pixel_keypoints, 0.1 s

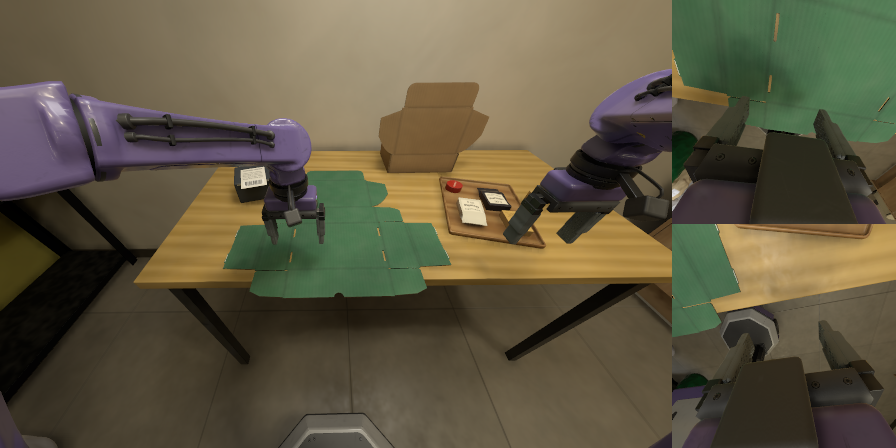R 379 19 416, 0 73 68, 100 -1 1, 94. L -86 28 508, 0 73 68, 100 -1 1, 94. Base. Head -1 43. Camera 455, 0 -73 -68

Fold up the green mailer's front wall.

R751430500682515501721513500 L459460474479525481446518492 B500500500
